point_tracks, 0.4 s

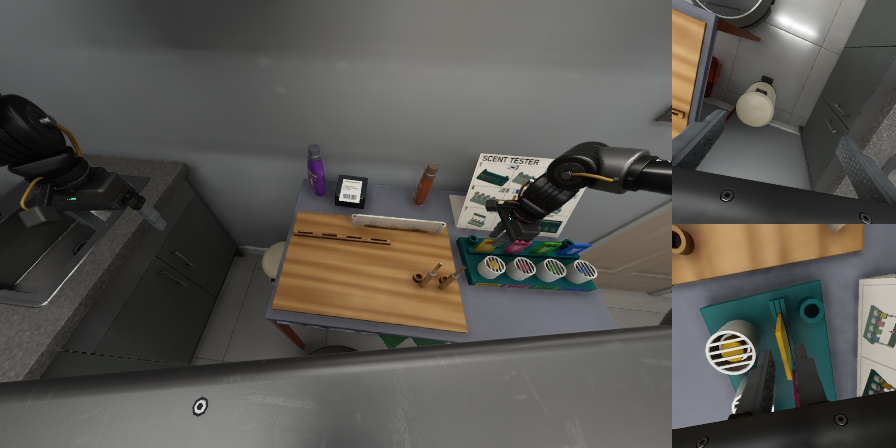R 492 45 688, 0 57 82, 5 -82 57, 20. L -421 1 457, 0 57 82, -100 2 -2, 110. Base. Camera 712, 0 -57 -82
0: (521.9, 214.3, 0.589)
1: (497.4, 243.4, 0.677)
2: (492.9, 232.2, 0.700)
10: (72.4, 180.6, 0.359)
11: (96.1, 224.3, 0.456)
12: (161.0, 222.8, 0.458)
base: (0.000, 0.000, 0.000)

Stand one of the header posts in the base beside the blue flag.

0: (531.6, 208.3, 0.516)
1: (499.5, 242.3, 0.602)
2: (495.5, 228.7, 0.627)
10: (71.9, 180.8, 0.358)
11: (95.8, 224.5, 0.455)
12: (160.7, 223.0, 0.458)
